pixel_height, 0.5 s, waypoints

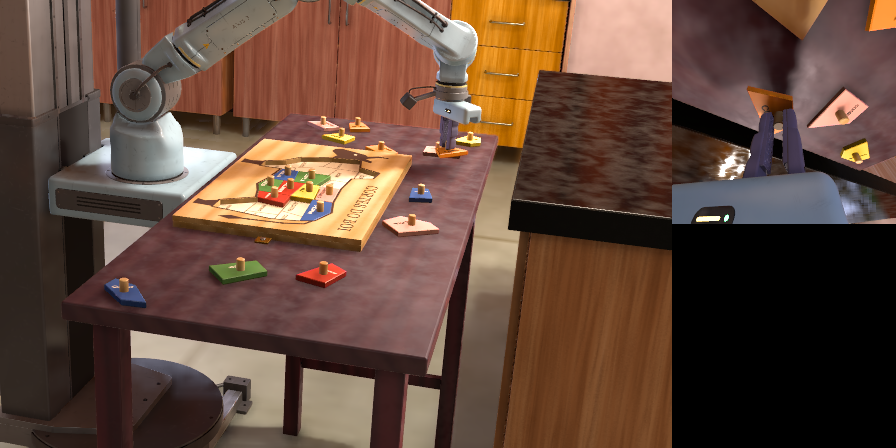R 250 522 1933, -1 100 -1, -53 0 85, 11. Base. Camera 575, 2 35 94, 100 -5 0

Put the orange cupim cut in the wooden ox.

R433122096500550500497 B500500500
